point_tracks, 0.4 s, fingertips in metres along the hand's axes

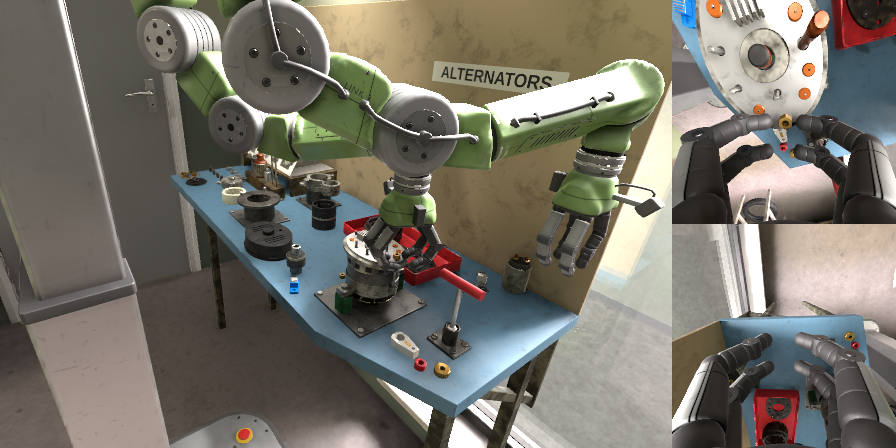R 371 57 622, -4 90 43, -82 22 -53, 24, tips 19 -20 146, 18 20 147, -18 20 146, -18 -20 147. L 117 75 703, -5 90 44, 96 -7 26, 22, tips 18 19 131, 18 -19 131, -18 -19 131, -18 18 131. Base. Camera 500, 4 -90 -43
0: (587.5, 188.9, 0.570)
1: (570.0, 254.8, 0.634)
2: (556.3, 262.0, 0.611)
3 thumb: (0.019, -0.020, 0.146)
4 index: (0.018, 0.020, 0.147)
5 middle: (-0.018, 0.020, 0.146)
6 ring: (-0.018, -0.020, 0.147)
10: (407.3, 204.1, 0.650)
11: (409.0, 263.0, 0.709)
12: (387.9, 265.3, 0.698)
13 thumb: (0.018, 0.019, 0.131)
14 index: (0.018, -0.019, 0.131)
15 middle: (-0.018, -0.019, 0.131)
16 ring: (-0.018, 0.018, 0.131)
base: (0.000, 0.000, 0.000)

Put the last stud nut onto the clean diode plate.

0: (587.4, 188.9, 0.570)
1: (570.1, 254.7, 0.634)
2: (556.3, 262.1, 0.610)
3 thumb: (0.019, -0.020, 0.147)
4 index: (0.018, 0.020, 0.146)
5 middle: (-0.018, 0.020, 0.147)
6 ring: (-0.018, -0.020, 0.146)
10: (396.4, 172.7, 0.658)
11: (398.8, 233.1, 0.718)
12: (378.4, 235.7, 0.704)
16 ring: (-0.018, 0.019, 0.131)
